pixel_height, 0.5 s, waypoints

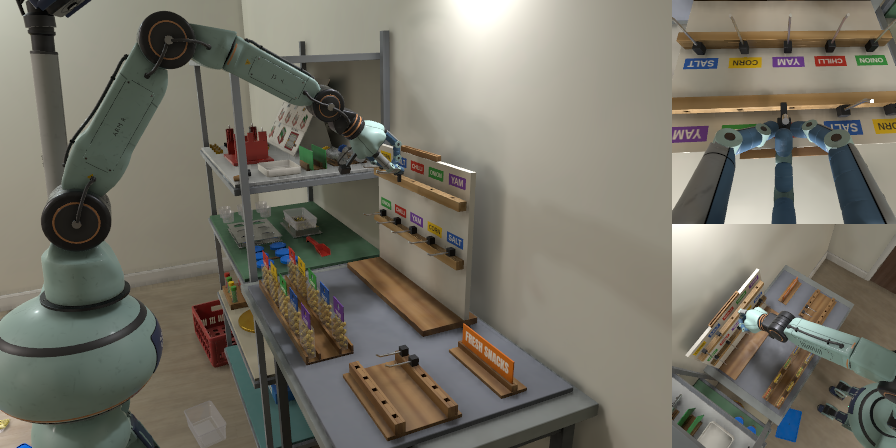R 144 262 1236, 69 65 32, -3 -42 91, 11, tips 0 -15 147, 13 9 147, 8 -5 130. Base. Camera 636, -1 31 95, 100 4 0

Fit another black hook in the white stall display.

R409161376501499500489t500506497i494492496m500500501 B500500500
